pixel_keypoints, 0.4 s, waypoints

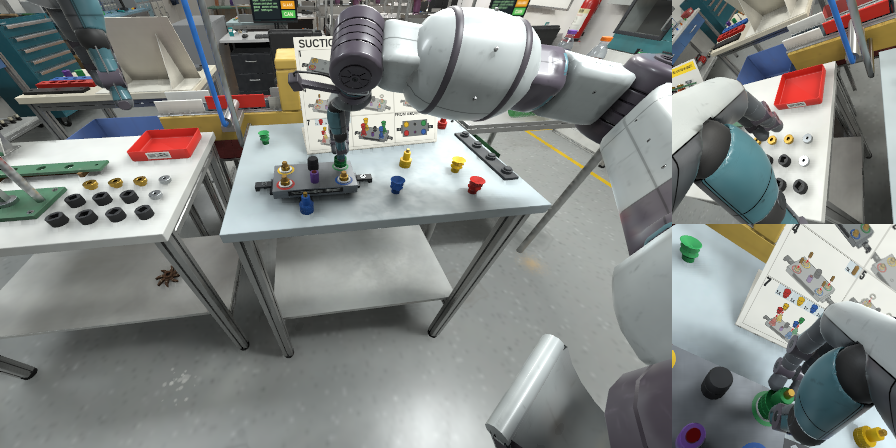R 11 -182 608, 1 70 71, -3 -71 70, 13, tips 20 40 152, 34 74 155, 8 73 154. L -333 -210 369, 0 71 71, 62 55 -55, 119, tips 22 14 152, 30 -130 154, 6 -130 154. Base. Camera 377, 0 -71 -71

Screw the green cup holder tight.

R504310498510393499498384498t501496501i500506500m501506501 L213129499285308499274275499 B500500500
